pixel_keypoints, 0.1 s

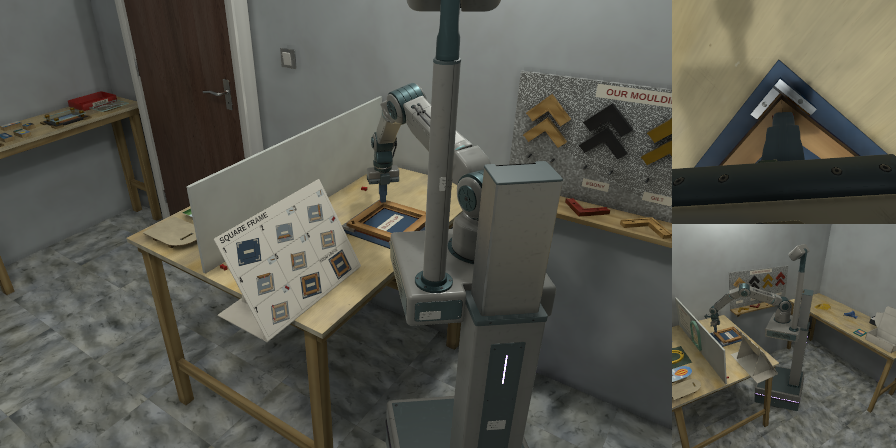R 173 -93 2034, 4 87 50, 99 -10 10, 0. Base. Camera 972, -4 -87 -50

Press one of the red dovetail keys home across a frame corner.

R546422504543466504548465504 B500500500
